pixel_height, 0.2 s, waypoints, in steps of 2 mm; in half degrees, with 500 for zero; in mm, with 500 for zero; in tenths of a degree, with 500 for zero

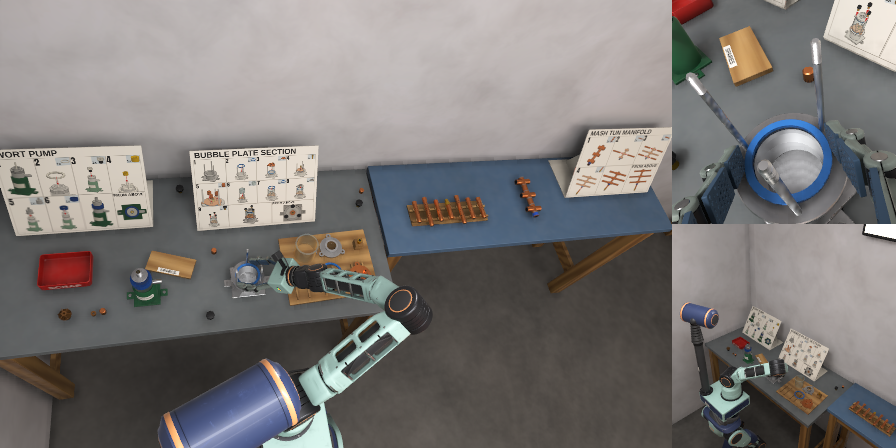R -10 1519 635, -72 64 27, 34 -1 94, 79. Base. Camera 1598, 16 86 48, 98 -18 0

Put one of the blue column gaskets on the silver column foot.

R248272039501500501515 B500500500
